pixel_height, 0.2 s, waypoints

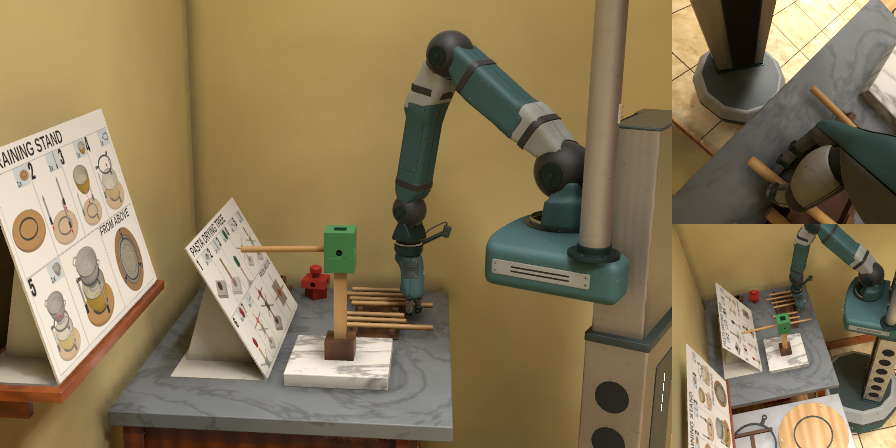R 180 727 2014, 7 80 60, -9 60 -79, 10, tips 15 32 124, 22 56 126, 4 58 126. Base. Camera 754, 0 26 97, 100 0 0

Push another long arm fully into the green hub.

R414304026500501500490t502513497i499496497m500495498 B501500499
